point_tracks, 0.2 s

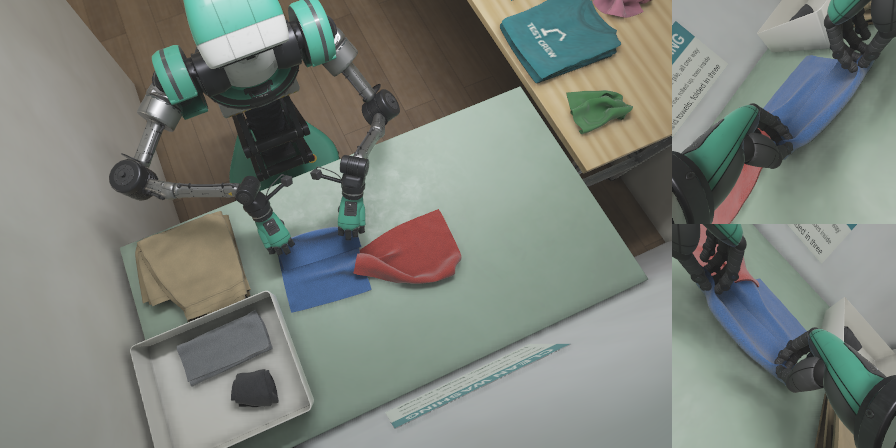R -150 51 1190, 5 32 94, 52 80 -30, 0, tips 17 46 121, 24 58 126, 4 56 124, -12 53 122, -27 55 109. L 28 11 1197, 1 34 94, 8 -94 34, 0, tips 18 -44 122, 23 -60 126, 4 -58 125, -13 -53 122, -28 -55 109. Base. Camera 1206, -2 -29 -96
0: (277.0, 227.6, 1.076)
1: (283.0, 237.6, 1.193)
2: (286.2, 243.0, 1.187)
3: (0.017, 0.046, 0.121)
4: (0.024, 0.058, 0.126)
5: (0.004, 0.056, 0.124)
6: (-0.012, 0.053, 0.122)
7: (-0.027, 0.055, 0.109)
10: (344.6, 212.0, 1.084)
11: (344.5, 223.5, 1.200)
12: (344.0, 229.8, 1.193)
13: (0.018, -0.044, 0.122)
14: (0.023, -0.060, 0.126)
15: (0.004, -0.058, 0.125)
16: (-0.013, -0.053, 0.122)
17: (-0.028, -0.055, 0.109)
base: (0.000, 0.000, 0.000)

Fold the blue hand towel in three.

0: (276.6, 229.1, 1.063)
1: (282.6, 239.0, 1.180)
2: (286.0, 244.4, 1.174)
3: (0.019, 0.070, 0.108)
4: (0.019, 0.038, 0.117)
5: (0.005, 0.050, 0.121)
6: (-0.012, 0.052, 0.122)
7: (-0.027, 0.054, 0.109)
10: (345.4, 212.9, 1.071)
11: (345.2, 224.4, 1.187)
12: (344.7, 230.8, 1.180)
13: (0.019, -0.071, 0.108)
14: (0.020, -0.040, 0.118)
15: (0.004, -0.048, 0.120)
16: (-0.013, -0.052, 0.122)
